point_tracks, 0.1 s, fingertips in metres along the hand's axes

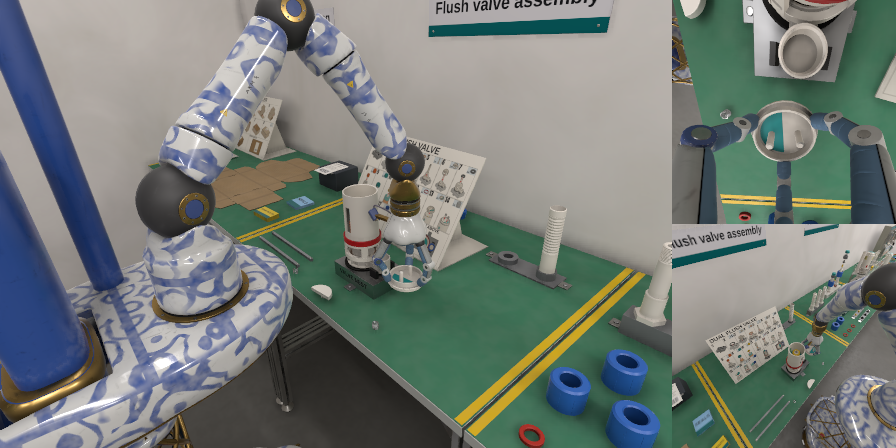R 152 107 887, 8 89 45, 98 -16 14, 65, tips 0 -39 146, 35 21 146, -36 21 146. Base. Camera 593, -8 -89 -45
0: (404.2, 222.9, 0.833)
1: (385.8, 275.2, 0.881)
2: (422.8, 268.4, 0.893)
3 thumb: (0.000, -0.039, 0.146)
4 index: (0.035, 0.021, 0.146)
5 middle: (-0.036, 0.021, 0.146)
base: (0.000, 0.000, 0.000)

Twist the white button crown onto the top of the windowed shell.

0: (403.7, 197.8, 0.811)
1: (389.5, 254.2, 0.852)
2: (417.4, 245.3, 0.877)
3 thumb: (0.000, -0.017, 0.140)
4 index: (0.007, 0.004, 0.136)
5 middle: (-0.008, 0.004, 0.136)
